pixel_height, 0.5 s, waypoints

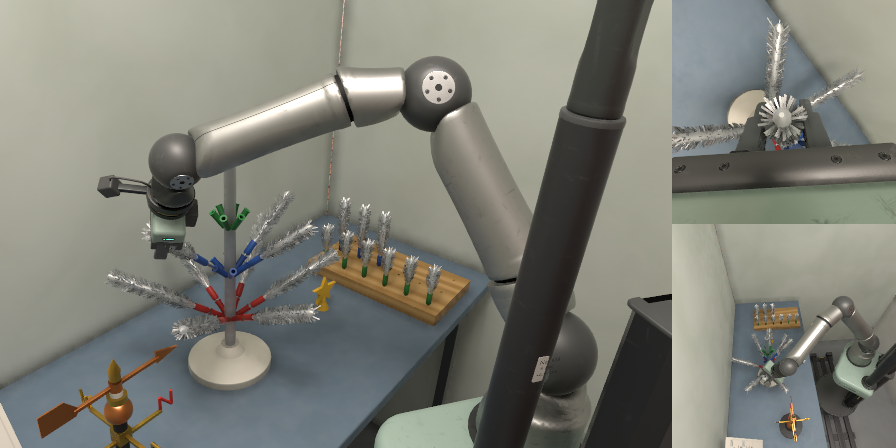R -256 486 855, -27 85 46, -21 -52 83, 31. Base. Camera 787, 4 45 89, 100 -8 0

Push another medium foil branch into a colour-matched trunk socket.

R169247284499500500496 B500500500
